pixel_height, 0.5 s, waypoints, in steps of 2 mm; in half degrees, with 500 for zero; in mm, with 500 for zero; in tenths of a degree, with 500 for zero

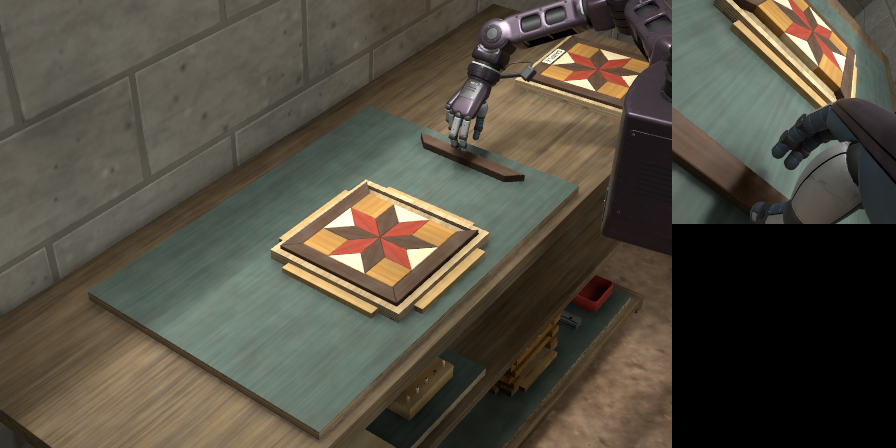R 246 1035 1665, 0 100 1, -65 0 -76, 36, tips 13 15 104, 20 64 105, 5 64 105, -9 34 55, -18 33 50. Base. Camera 1924, -1 60 80, 100 1 0

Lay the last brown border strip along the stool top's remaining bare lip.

R466153428497500502501t500500500i500500500m500500500r500500500l500501499
